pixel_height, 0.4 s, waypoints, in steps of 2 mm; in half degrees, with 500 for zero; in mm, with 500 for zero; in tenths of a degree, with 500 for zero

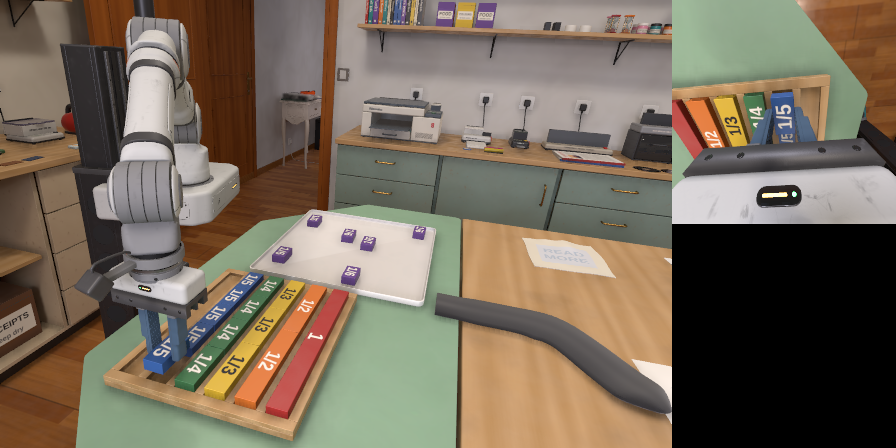R -213 380 460, 0 100 1, -96 0 28, 29. Base. Camera 1295, 2 37 93, 100 -6 0

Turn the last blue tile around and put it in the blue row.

R167349453500500500490
